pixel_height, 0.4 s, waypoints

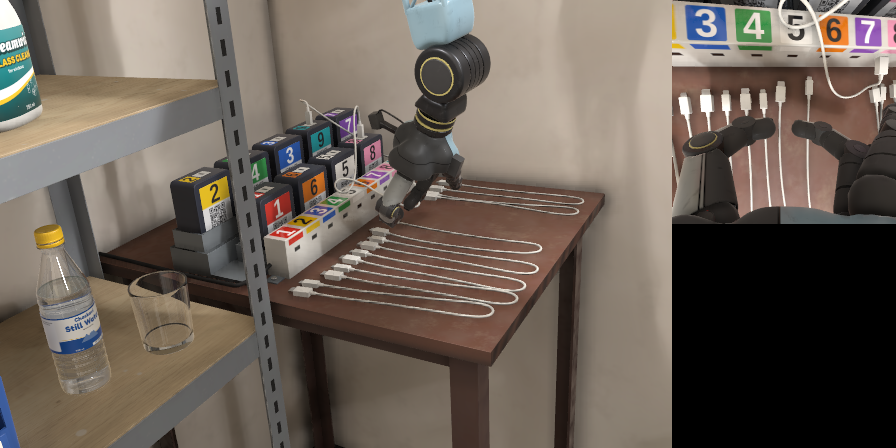R 72 434 1107, -28 89 35, 61 -12 79, 19, tips 0 -23 158, 30 125 157, 0 20 160, -30 125 157. Base. Camera 484, -3 37 93, 100 9 0

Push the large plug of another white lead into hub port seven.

R397229013500500500501t500500500i500500500m500500500r500501500 B500500500
